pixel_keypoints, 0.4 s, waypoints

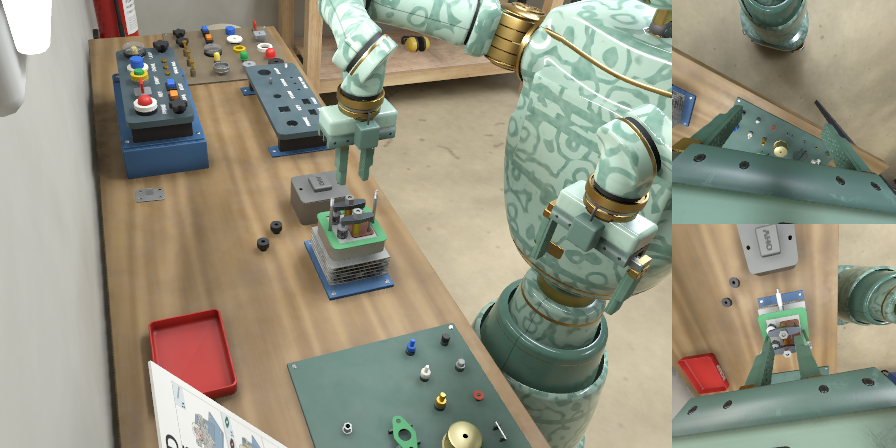R 27 -82 950, -6 75 66, 92 -20 32, 29. L 324 70 787, -7 76 65, 59 56 -58, 110. Base. Camera 740, 6 -76 -65

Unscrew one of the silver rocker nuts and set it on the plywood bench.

R519364530505464522521447532 L770473500 B500500500
